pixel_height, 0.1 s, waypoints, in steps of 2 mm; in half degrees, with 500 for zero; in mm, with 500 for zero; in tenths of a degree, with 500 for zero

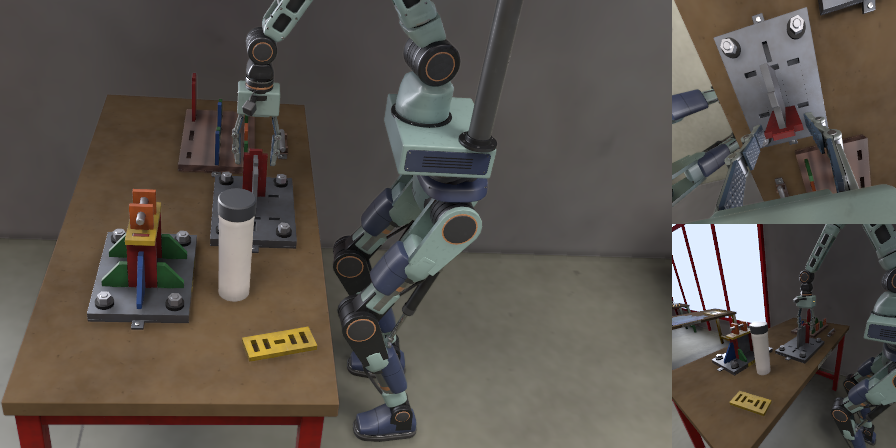R -98 958 1660, 0 100 1, -100 0 -8, 71. Base. Camera 1839, 6 56 82, 99 -10 0

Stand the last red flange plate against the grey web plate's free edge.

R255155440499500500499 B500499500
